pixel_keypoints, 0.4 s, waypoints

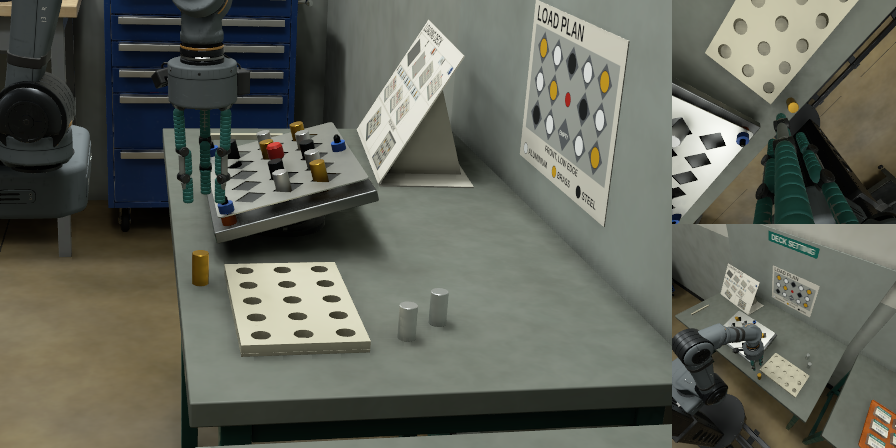R -198 -50 1689, -2 94 35, 5 35 -94, 38. Base. Camera 1483, 5 -94 -33

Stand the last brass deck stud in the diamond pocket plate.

R368375490369482489366500488
